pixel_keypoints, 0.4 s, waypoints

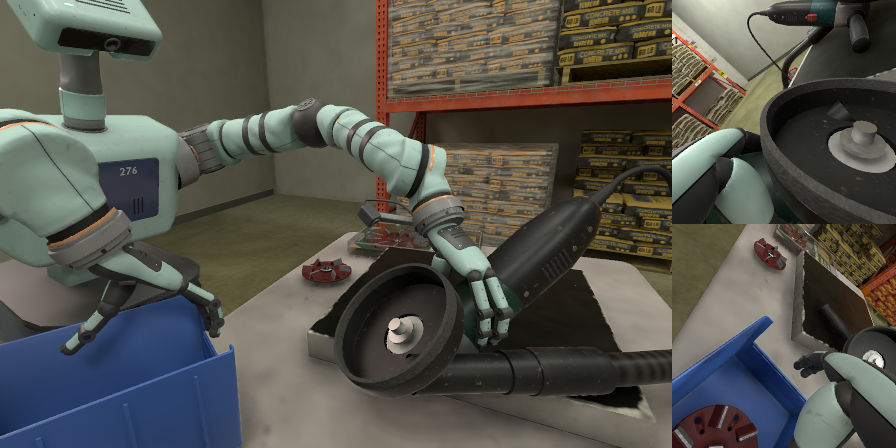R -201 127 369, -15 98 15, 81 4 58, 81, tips 12 -26 94, 18 105 94, 3 106 95. L 147 116 402, 4 99 17, -46 -13 88, 56, tips -1 -6 103, 21 -73 105, 6 -76 106. Camera 1066, -3 -96 -27

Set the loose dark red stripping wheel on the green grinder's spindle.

R336506535274674536374654531t502497497i500502499m500501499 L628491500607629484647658517t511454487i497528495m499517498
